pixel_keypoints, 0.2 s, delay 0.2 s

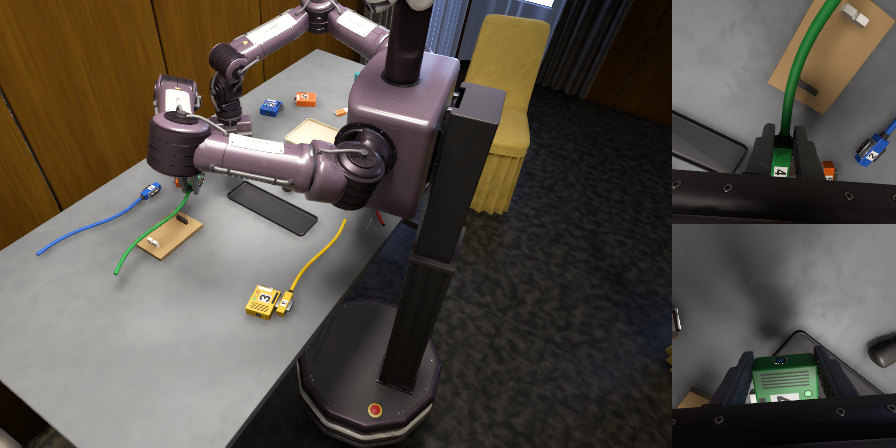R -289 -188 1332, -3 77 64, 98 -10 18, 59. L -375 -92 1207, -5 66 75, -99 -12 4, 18. Base. Camera 930, 6 -70 -71

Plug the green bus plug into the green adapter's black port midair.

R394349484385408487410408481 L360377527364430523371430526 B500500500
